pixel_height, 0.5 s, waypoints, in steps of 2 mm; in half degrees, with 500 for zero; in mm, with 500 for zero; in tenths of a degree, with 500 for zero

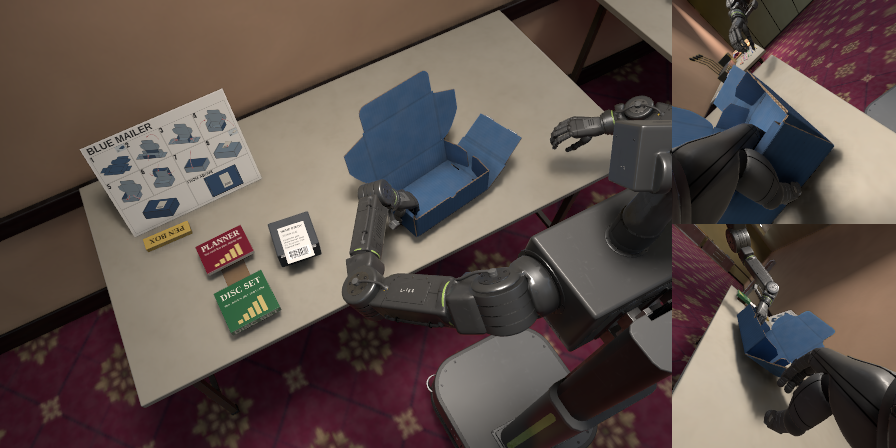R 519 1214 908, -39 92 5, -92 -39 5, 31, tips 13 17 105, 17 60 105, 3 61 105, -10 61 102, -23 62 92. L 83 1300 753, -4 100 -3, -85 -5 -52, 22, tips 12 -22 104, 17 -59 105, 3 -55 106, -10 -53 102, -23 -53 92. Base. Camera 2112, -8 87 49, 100 9 0

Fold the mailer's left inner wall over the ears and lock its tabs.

R522149465501487488498t500501500i501500500m500500500r500500500l500500500 L403219392497507503499t500499500i500500500m500501499r500501500l500500500 B500500500
